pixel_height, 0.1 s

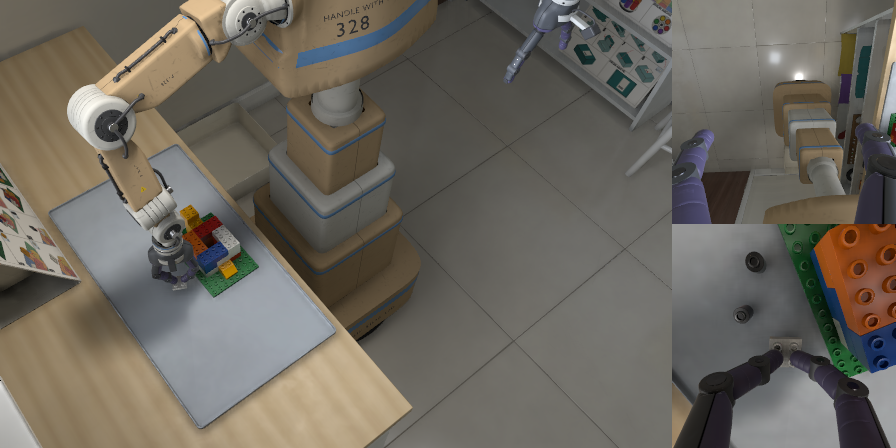R -270 1413 757, 0 100 0, 97 0 23, 6, tips 0 -9 146, 0 13 148. L 428 920 973, 0 100 0, -78 0 -62, 126, tips 0 75 146, 0 -74 147. Base. Camera 1458, 5 84 54, 100 -6 0

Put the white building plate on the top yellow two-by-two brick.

R175270072500502500494t500530480i500455467 L537058538500500500500 B500500500
